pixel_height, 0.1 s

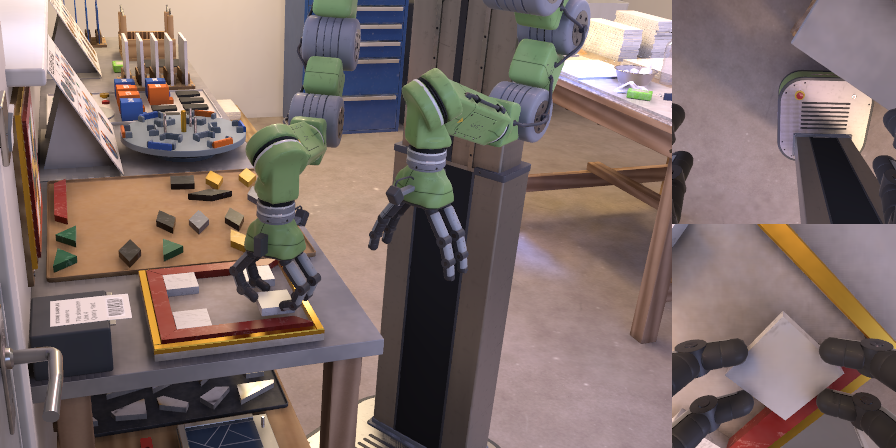R -71 636 1139, 0 100 0, 89 0 -46, 42, tips 19 -29 132, 18 29 131, -18 29 131, -18 -28 131. L 156 545 1152, 0 100 0, -76 0 65, 126, tips 18 74 147, 18 -74 147, -18 -74 147, -18 74 147. Base. Camera 682, 2 40 92, 100 -5 0

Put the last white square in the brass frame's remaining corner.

R273301044500499500485t500510495i500485494m500486494r500514494 L416252137 B500500500
